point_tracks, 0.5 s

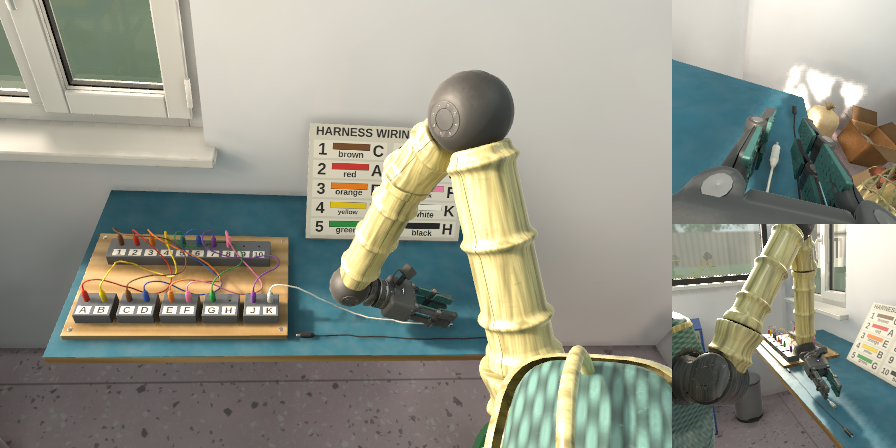R 241 195 1096, 92 28 28, 1 69 -73, 32. Base. Camera 931, 10 -72 -69
0: (394.9, 297.0, 1.062)
1: (440.0, 300.5, 1.114)
2: (444.0, 319.3, 1.077)
base: (0.000, 0.000, 0.000)

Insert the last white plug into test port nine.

0: (395.1, 300.6, 1.070)
1: (439.8, 306.7, 1.119)
2: (442.6, 320.5, 1.091)
